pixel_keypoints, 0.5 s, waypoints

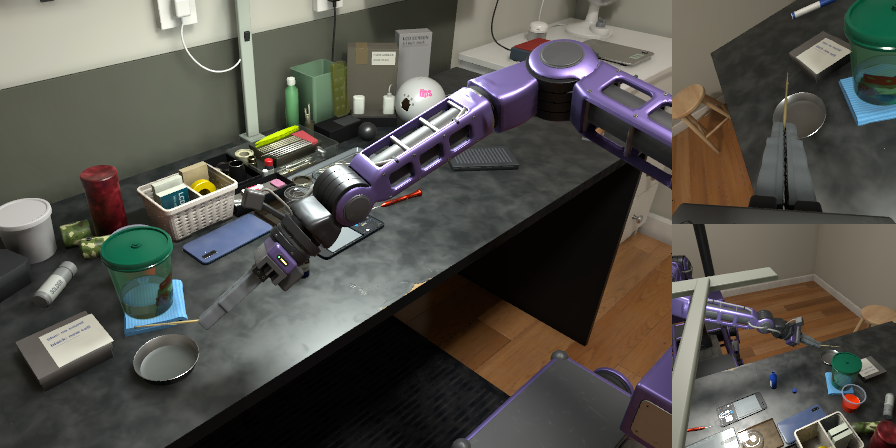R -169 126 792, -74 67 -2, -18 -16 97, 1. Camera 614, 0 -84 -54

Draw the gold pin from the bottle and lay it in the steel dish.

R440567515375659518375653512
